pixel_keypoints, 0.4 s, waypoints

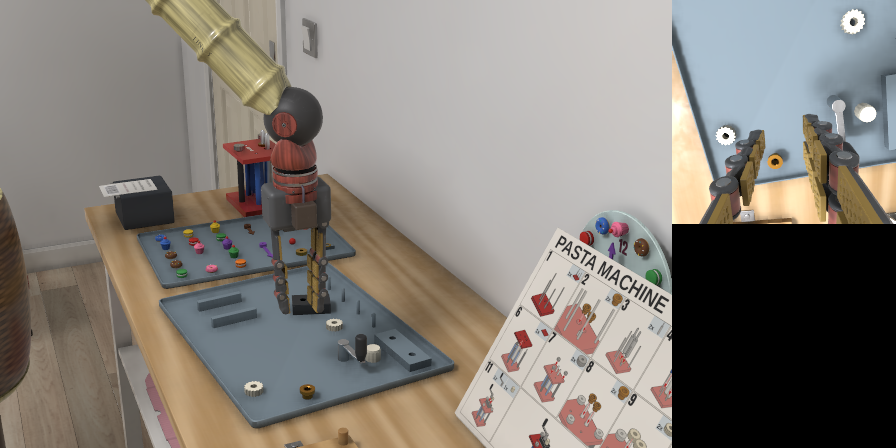R -54 109 1387, 2 93 38, 94 -14 31, 35. Base. Camera 745, -1 -93 -37

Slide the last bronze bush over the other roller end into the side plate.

R467580462451697462487687462 B500500500
